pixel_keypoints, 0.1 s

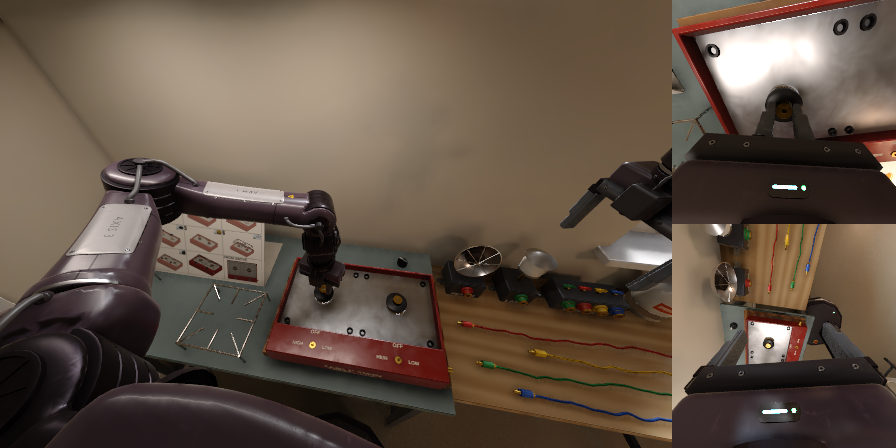R 411 39 353, 0 71 70, 8 70 -71, 110. L -35 183 656, 0 71 70, 92 27 -28, 24. Base. Camera 693, 0 -71 -70

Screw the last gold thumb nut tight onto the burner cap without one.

R846439501 L485556501491599496483588505 B500500500
